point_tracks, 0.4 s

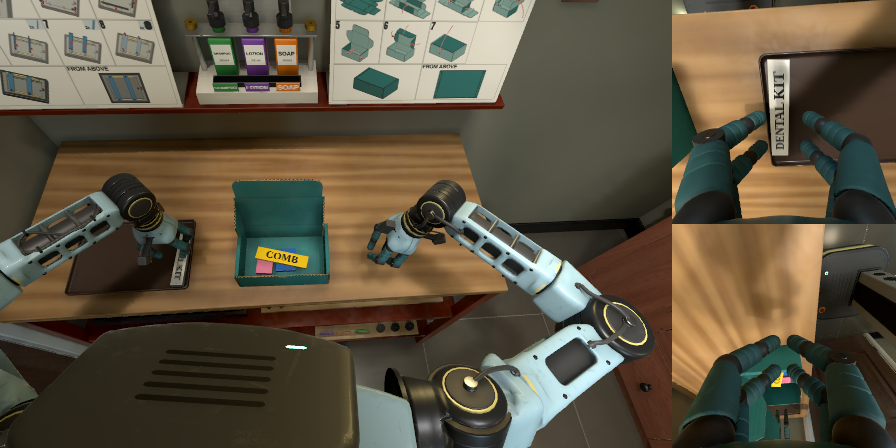R 97 63 804, -40 45 80, -3 87 -50, 6, tips 18 -11 131, 19 11 131, -19 11 131, -19 -11 131. L -388 55 842, -6 47 88, -100 -1 -6, 37, tips 19 27 131, 19 -26 131, -19 -26 131, -19 27 131. Base. Camera 1637, 6 -47 -88
0: (408.0, 227.7, 0.708)
1: (378.0, 246.0, 0.810)
2: (378.3, 256.2, 0.797)
3: (0.018, -0.011, 0.131)
4: (0.019, 0.011, 0.131)
5: (-0.019, 0.011, 0.131)
6: (-0.019, -0.011, 0.131)
10: (150.6, 222.2, 0.737)
11: (158.5, 246.1, 0.841)
12: (183.1, 246.3, 0.844)
13: (0.019, 0.027, 0.131)
14: (0.019, -0.026, 0.131)
15: (-0.019, -0.026, 0.131)
16: (-0.019, 0.027, 0.131)
base: (0.000, 0.000, 0.000)

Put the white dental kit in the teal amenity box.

0: (408.0, 227.7, 0.708)
1: (377.9, 245.9, 0.810)
2: (378.3, 256.2, 0.797)
3: (0.018, -0.011, 0.132)
4: (0.019, 0.011, 0.132)
10: (158.4, 230.8, 0.770)
11: (165.1, 252.9, 0.874)
12: (188.8, 252.8, 0.877)
16: (-0.019, 0.027, 0.132)
